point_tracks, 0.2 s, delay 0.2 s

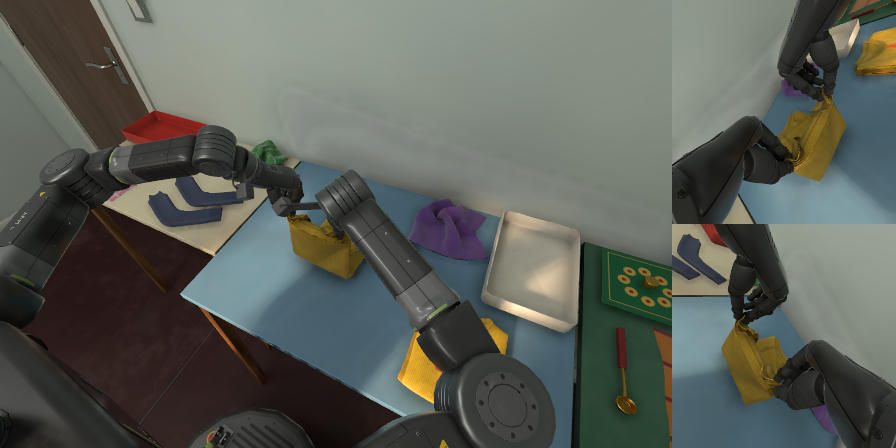R 8 14 691, 6 65 75, -2 -75 66, 0, tips 16 37 125, 23 51 126, 4 52 127, -13 47 122, -28 49 109. L -106 -31 740, 6 66 75, -89 38 -26, 0, tips 13 -37 125, 19 -51 126, 4 -51 126, -13 -47 122, -27 -49 109. Base. Camera 725, -5 -67 -74
0: (335.8, 188.6, 0.600)
1: (339.0, 233.2, 0.684)
2: (338.8, 226.0, 0.697)
3: (0.016, 0.037, 0.125)
4: (0.023, 0.051, 0.126)
5: (0.004, 0.052, 0.127)
6: (-0.013, 0.047, 0.122)
7: (-0.028, 0.049, 0.109)
10: (279.3, 168.7, 0.650)
11: (284.9, 211.0, 0.738)
12: (292.9, 207.9, 0.743)
13: (0.013, -0.037, 0.125)
14: (0.019, -0.051, 0.126)
15: (0.004, -0.051, 0.126)
16: (-0.013, -0.047, 0.122)
17: (-0.027, -0.049, 0.109)
base: (0.000, 0.000, 0.000)

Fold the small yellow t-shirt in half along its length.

0: (345.8, 180.5, 0.628)
1: (348.0, 224.9, 0.710)
2: (347.6, 218.3, 0.724)
3: (0.017, 0.060, 0.116)
4: (0.020, 0.038, 0.120)
5: (0.005, 0.044, 0.123)
6: (-0.013, 0.046, 0.122)
7: (-0.028, 0.050, 0.109)
10: (292.5, 161.8, 0.678)
11: (295.3, 203.9, 0.765)
12: (303.0, 201.1, 0.770)
13: (0.018, -0.063, 0.116)
14: (0.019, -0.037, 0.121)
15: (0.005, -0.045, 0.123)
16: (-0.013, -0.047, 0.121)
17: (-0.028, -0.049, 0.109)
